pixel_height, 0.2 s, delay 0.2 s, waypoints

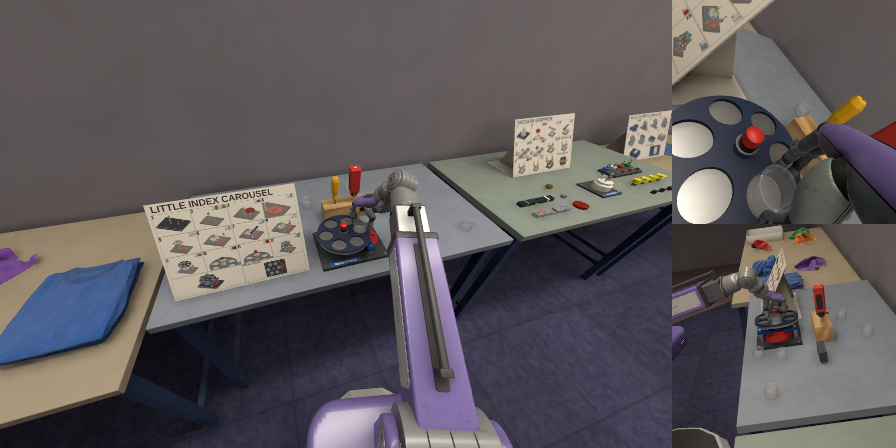R 89 536 605, -3 100 -2, -72 0 69, 43, tips 15 16 122, 23 75 123, 7 73 123, -8 30 70, -17 31 63. Base. Camera 644, 0 67 74, 100 0 0

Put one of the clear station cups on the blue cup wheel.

R360220112501500499509t500494500i500506500m500506500r500500501l500500500 B499500500
